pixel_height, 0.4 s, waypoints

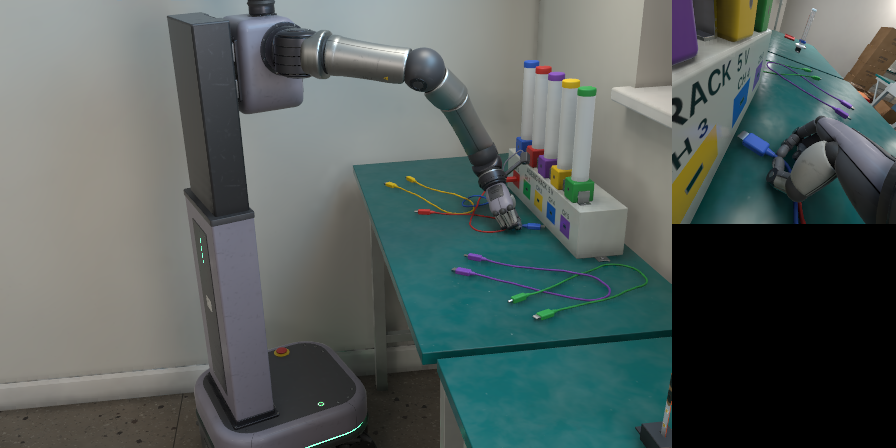R 385 655 1506, 46 88 -12, -26 0 -97, 0, tips 15 28 90, 17 40 91, 5 37 56, -9 34 51. Base. Camera 653, -2 38 92, 100 5 0

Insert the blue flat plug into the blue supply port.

R515228003500489500500t501508497i501493496m500501497r500501497
